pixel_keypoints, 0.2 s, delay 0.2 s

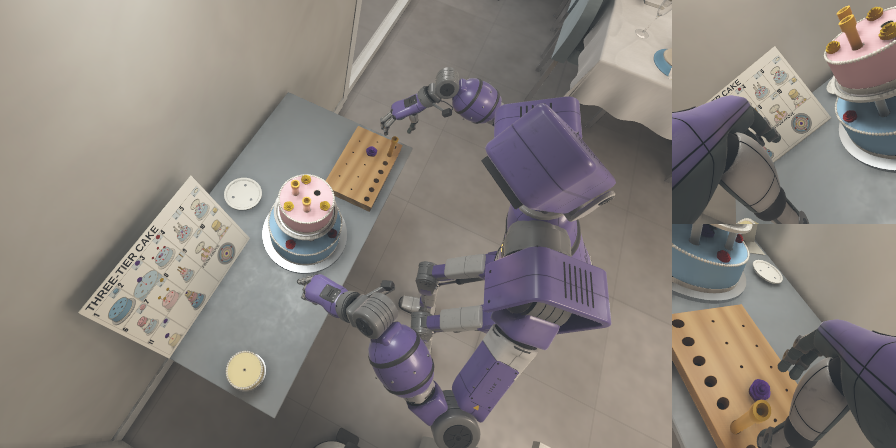R 207 -315 1293, -9 43 90, -99 2 -10, 64, tips 15 7 124, 24 86 125, 6 86 125, -10 40 66. L -43 173 945, -23 33 91, 81 59 -1, 70, tips 15 12 123, 15 -101 125, 6 -44 74, -10 -40 66. Base. Camera 1901, 8 -43 -90

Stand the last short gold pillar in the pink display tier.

R568325507571362506549362507t500507500i500495500m500495500r500500500 L492589500497620500466586500t500500500i499496498m500500500r500500500
